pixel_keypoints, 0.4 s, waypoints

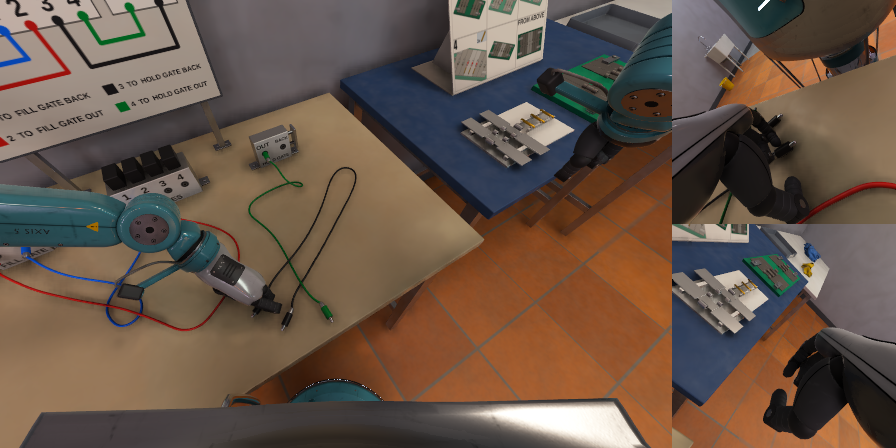R 374 -81 432, 0 56 83, 86 -43 29, 10, tips 17 29 106, 18 65 107, 6 44 74. L -151 145 496, 0 56 83, -95 -27 18, 29, tips 16 -17 107, 16 -77 107, 6 -44 74. Base. Head -1 56. Camera 493, 0 -56 -83

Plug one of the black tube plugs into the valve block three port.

R802319500726429499739416502t500499500i500500500m500500499 L400582511407613510433626508t500501500i500500500m500500500 B500500500 E501499
